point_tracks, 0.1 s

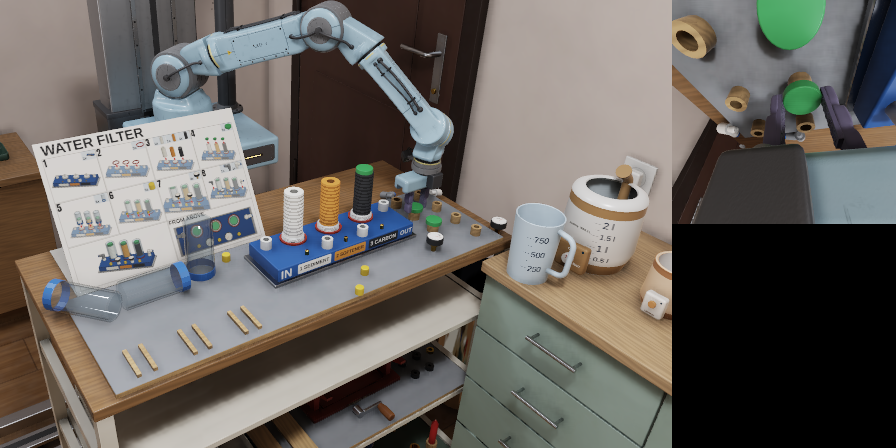R 206 -51 1554, -6 86 51, -81 26 -53, 36. Base. Camera 1584, 5 -86 -51
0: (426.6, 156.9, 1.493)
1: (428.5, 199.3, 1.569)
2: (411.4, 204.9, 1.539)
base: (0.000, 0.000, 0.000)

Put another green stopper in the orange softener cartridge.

0: (428.2, 143.0, 1.475)
1: (428.8, 187.1, 1.548)
2: (414.3, 191.5, 1.524)
